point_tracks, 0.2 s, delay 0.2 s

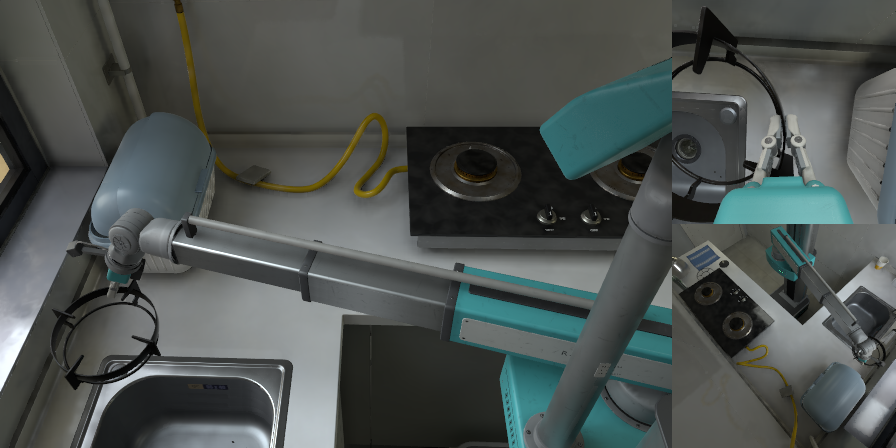R -463 138 1260, -43 64 64, -5 -73 69, 3. Camera 1106, -4 -69 -72
0: (123.9, 254.4, 1.184)
1: (110.8, 293.7, 1.253)
2: (113.0, 284.9, 1.268)

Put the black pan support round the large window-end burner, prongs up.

0: (116.5, 238.2, 1.149)
1: (103.5, 279.0, 1.218)
2: (105.5, 271.3, 1.232)
